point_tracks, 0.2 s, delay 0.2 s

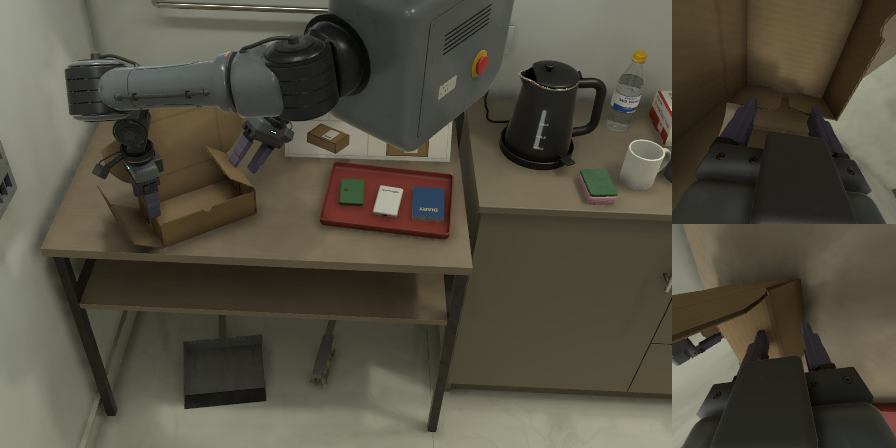R -217 -143 1790, -56 78 28, 65 20 73, 49. L -421 -51 1685, -3 73 69, 52 60 -61, 74. Base. Camera 1202, 2 -73 -68
0: (270.6, 121.0, 1.756)
1: (232.4, 158.5, 1.764)
2: (253.9, 166.1, 1.815)
10: (137.7, 157.7, 1.603)
11: (153.6, 212.5, 1.656)
12: (138.2, 188.0, 1.714)
base: (0.000, 0.000, 0.000)

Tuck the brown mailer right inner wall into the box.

0: (272.1, 121.7, 1.755)
1: (233.8, 159.4, 1.764)
2: (255.4, 166.9, 1.814)
10: (139.7, 161.2, 1.608)
11: (156.0, 216.0, 1.660)
12: (140.5, 191.4, 1.719)
